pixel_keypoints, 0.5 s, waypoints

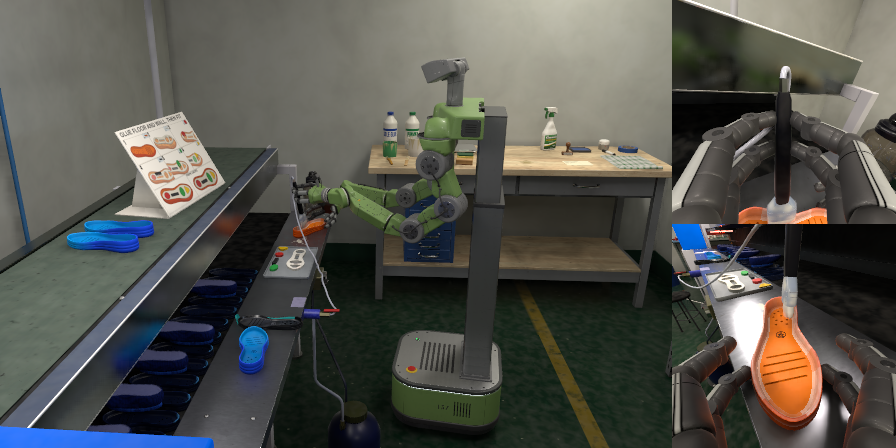R -84 -14 2580, -55 58 -60, -81 -19 56, 103, tips 18 -57 146, 18 62 147, -18 47 147, -18 -45 147. L -162 -135 2451, -79 -11 60, 58 -44 69, 9, tips 18 12 145, 18 -14 146, -18 -14 146, -18 13 145. Base. Camera 869, -1 -94 -33

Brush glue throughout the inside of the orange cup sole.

R495471500492498499469490501t500500500i500499500m500498500r500502500 L477458492457454493454456496t500478488i500535480m500533481r500468481 B500500500
